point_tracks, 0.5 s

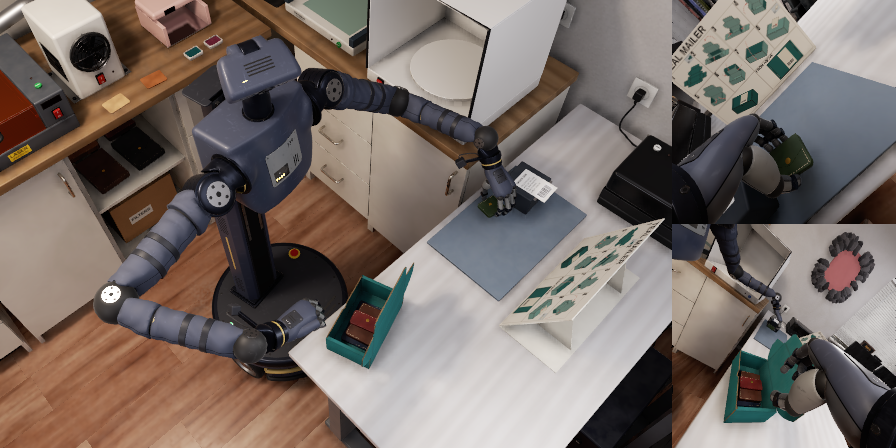R -58 227 1502, 33 28 90, 68 -73 -2, 17, tips 15 24 125, 15 69 125, 6 43 75, -10 40 66, -22 39 59. L 478 -58 1914, 2 57 82, -52 -70 49, 52, tips 16 -13 125, 21 -80 126, 3 -79 125, -13 -79 122, -28 -74 110. Base. Camera 2418, -1 -57 -82
0: (291.6, 309.7, 1.393)
1: (305.8, 323.1, 1.502)
2: (316.3, 311.8, 1.501)
3: (0.015, 0.024, 0.125)
4: (0.015, 0.069, 0.125)
5: (0.006, 0.043, 0.075)
6: (-0.010, 0.040, 0.066)
7: (-0.022, 0.039, 0.059)
10: (498.7, 179.6, 1.816)
11: (483.4, 196.1, 1.932)
12: (498.5, 212.1, 1.897)
13: (0.016, -0.013, 0.125)
14: (0.021, -0.080, 0.126)
15: (0.003, -0.079, 0.125)
16: (-0.013, -0.079, 0.122)
17: (-0.028, -0.074, 0.110)
base: (0.000, 0.000, 0.000)

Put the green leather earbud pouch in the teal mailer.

0: (291.5, 310.0, 1.393)
1: (305.8, 323.3, 1.502)
2: (316.2, 312.0, 1.501)
3: (0.015, 0.025, 0.124)
7: (-0.021, 0.039, 0.059)
10: (477.7, 181.0, 1.756)
11: (467.7, 198.7, 1.871)
12: (473.9, 213.7, 1.839)
13: (0.015, -0.042, 0.119)
14: (0.021, -0.062, 0.123)
15: (0.004, -0.069, 0.123)
16: (-0.012, -0.073, 0.121)
